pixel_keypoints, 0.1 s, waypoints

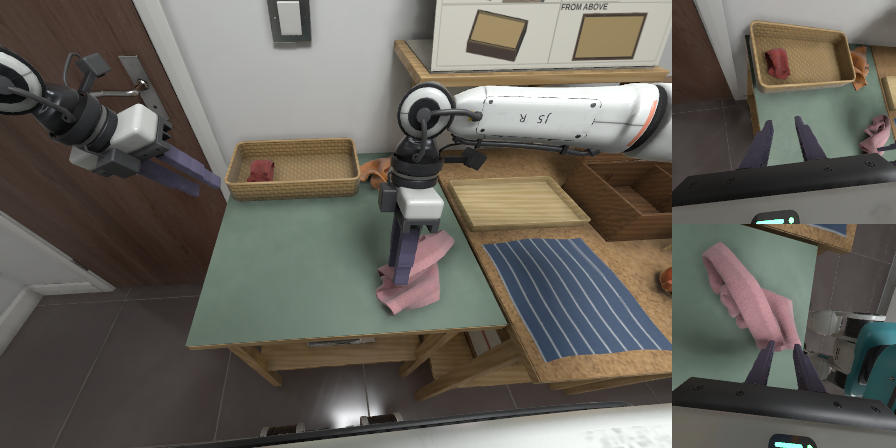R 110 79 449, 0 85 53, 0 53 -85, 35. L -254 -75 484, 34 28 90, 93 -25 -27, 40. Base. Head -5 50. Camera 1273, 0 -64 -77

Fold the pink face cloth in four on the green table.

R567495560556565539560589566 L302390501380434501355447501 B500500500 E502499
